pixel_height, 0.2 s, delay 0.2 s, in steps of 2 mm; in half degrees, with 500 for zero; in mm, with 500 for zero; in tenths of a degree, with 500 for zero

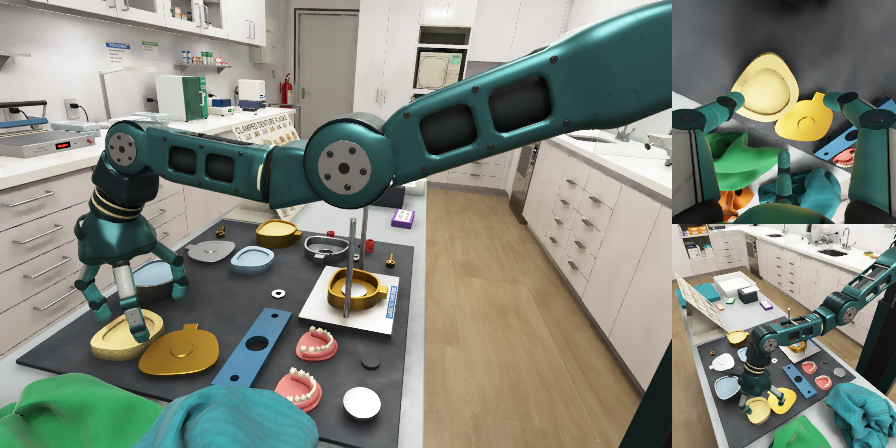R -269 336 452, 14 99 -3, 99 -14 -6, 102, tips 0 -60 152, 51 30 152, -52 30 152. Base. Camera 1287, 2 38 93, 100 -5 0

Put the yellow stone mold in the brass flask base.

R122307475504500516499t500501500i500499500m501500500 B500500500
